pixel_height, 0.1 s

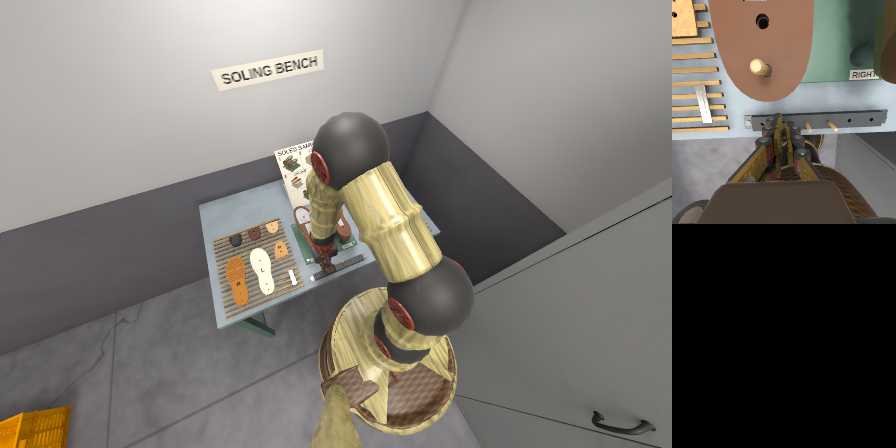R -41 897 349, 0 100 0, 91 0 41, 4. Base. Camera 955, 0 85 53, 100 0 0

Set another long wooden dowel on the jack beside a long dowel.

R324261102500500500496 B500500500
